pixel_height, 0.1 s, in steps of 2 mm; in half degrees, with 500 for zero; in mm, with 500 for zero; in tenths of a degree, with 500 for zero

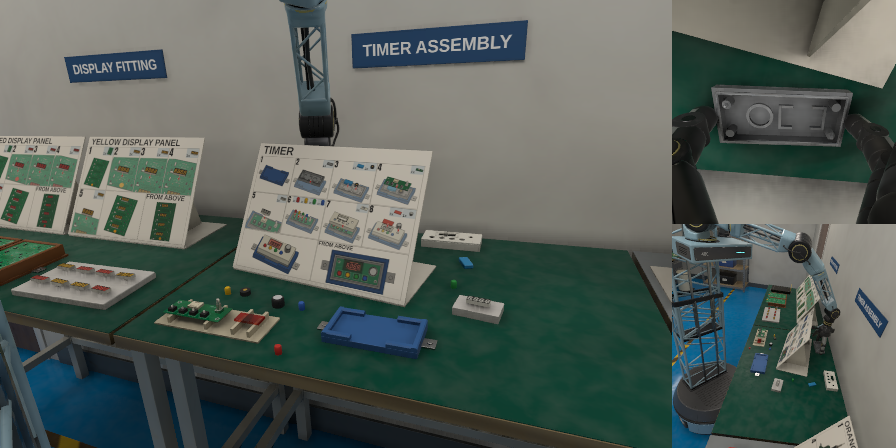R -60 410 1118, -2 100 -6, -95 0 30, 133, tips 0 -82 176, 30 115 165, 0 75 178, -30 115 165. Base. Camera 1216, -2 34 94, 100 5 0

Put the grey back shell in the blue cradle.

R321228402500500500485t500506501i500492505m500490501r500492505 B500500500
